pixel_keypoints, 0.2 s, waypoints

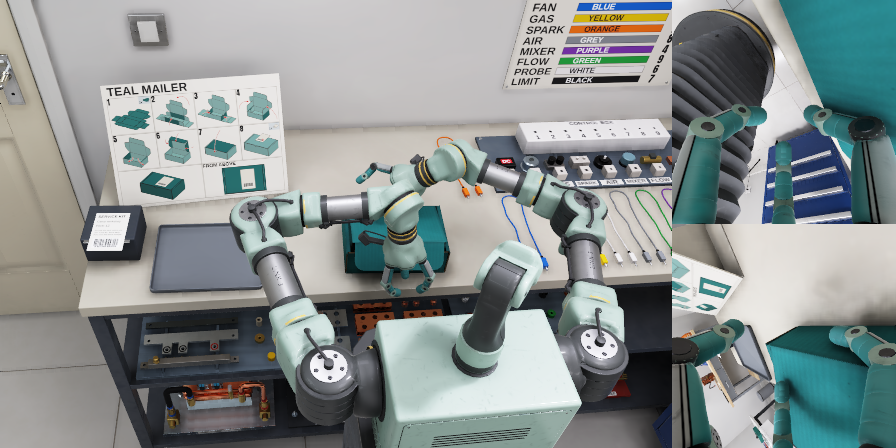R 81 -57 1525, -75 34 57, 39 92 -4, 91, tips 0 -52 147, 42 35 146, -47 24 146. L 156 132 1399, 14 73 67, -8 -67 74, 42, tips 0 31 147, 24 -14 146, -24 -14 147. Base. Camera 1977, 4 -68 -73

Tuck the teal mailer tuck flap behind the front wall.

R573438501524432502542499501t500500500i499504499m503503500 L565540490567582492572617488t500500500i500500500m500500500 B500500500
